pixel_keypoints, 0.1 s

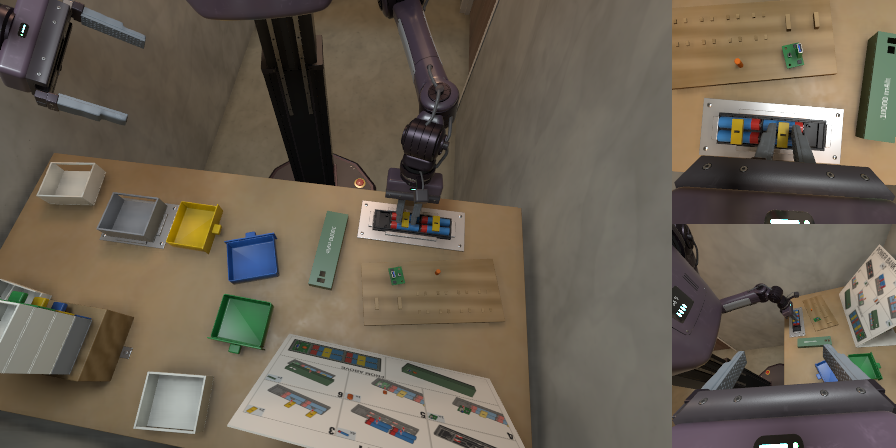R -286 -201 491, 84 19 51, -9 97 -21, 110. L 161 -14 818, -1 68 73, -99 -13 11, 22. Base. Camera 806, -5 -40 -92

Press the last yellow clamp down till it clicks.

R178220500301219500281344500 L578428500563488499575491501 B500500500
